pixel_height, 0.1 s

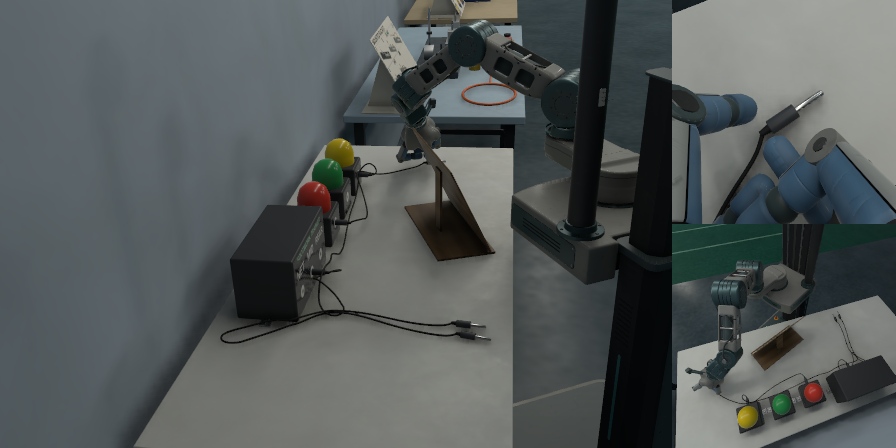R 222 801 2047, 25 84 49, 25 43 -87, 15, tips 0 -41 157, -24 0 99, 0 -7 143, -21 0 125. Base. Camera 833, -3 44 90, 100 6 0

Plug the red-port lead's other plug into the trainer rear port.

R429163010500510500501t500500500i500500500m500500500r501500500 B500500500
